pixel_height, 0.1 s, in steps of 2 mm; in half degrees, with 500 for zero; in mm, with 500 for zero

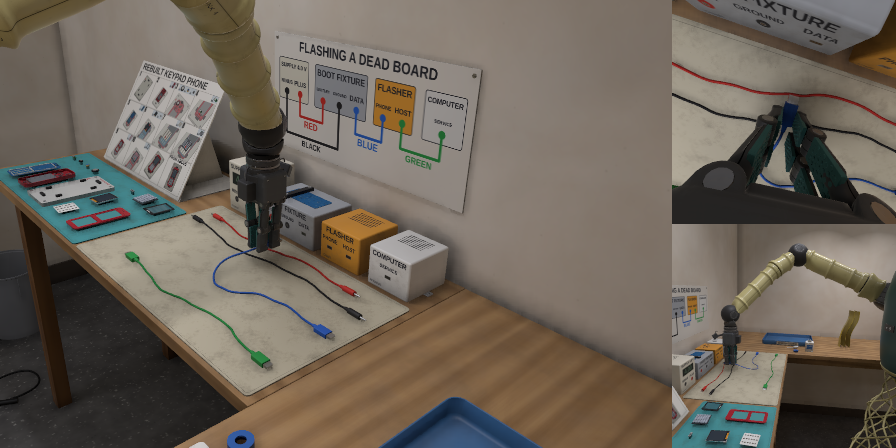R -123 522 1069, 0 100 0, 68 0 -73, 15. Camera 1371, 2 41 91, 100 -4 0

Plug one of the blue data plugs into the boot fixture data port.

R266238423501500499485
